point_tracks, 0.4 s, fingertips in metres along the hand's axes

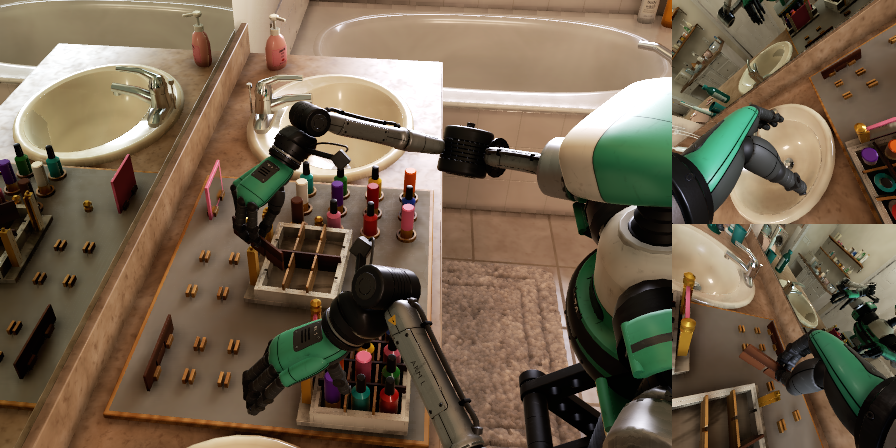R -136 22 1237, -15 83 53, -70 29 -65, 0, tips 15 41 123, 23 53 125, 6 53 125, -10 42 56, -22 42 51. L -48 217 940, 0 77 64, 100 -3 4, 96, tips 15 12 123, 21 -106 124, 4 -106 125, -13 -107 122, -28 -104 102. Base. Camera 972, -1 -77 -64
0: (263.0, 175.2, 1.173)
1: (261.0, 233.9, 1.243)
2: (252.1, 237.4, 1.230)
3 thumb: (0.015, 0.041, 0.123)
4 index: (0.023, 0.053, 0.125)
5 middle: (0.006, 0.053, 0.125)
6 ring: (-0.010, 0.042, 0.056)
7 little: (-0.022, 0.042, 0.051)
10: (295.3, 326.0, 0.864)
11: (342.7, 386.1, 0.942)
12: (254.4, 389.9, 0.938)
13 thumb: (0.015, 0.012, 0.123)
14 index: (0.021, -0.106, 0.124)
15 middle: (0.004, -0.106, 0.125)
16 ring: (-0.013, -0.107, 0.122)
17 little: (-0.028, -0.104, 0.102)
base: (0.000, 0.000, 0.000)

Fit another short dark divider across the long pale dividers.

0: (290.0, 152.9, 1.230)
1: (288.7, 211.1, 1.298)
2: (283.2, 215.6, 1.282)
3 thumb: (0.023, 0.083, 0.095)
4 index: (0.018, 0.030, 0.112)
5 middle: (0.004, 0.030, 0.110)
